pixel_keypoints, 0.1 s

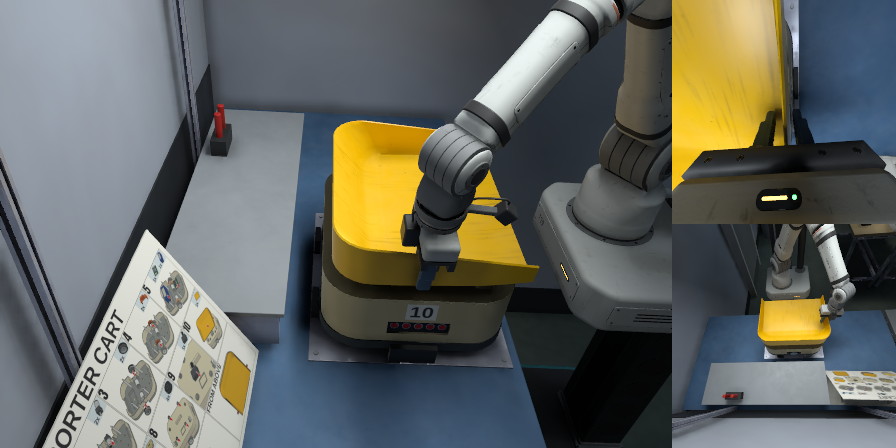R 131 76 827, -6 69 72, 1 72 -69, 24. Base. Camera 769, 6 -77 -63

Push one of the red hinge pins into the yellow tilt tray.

R601486495 B500500500
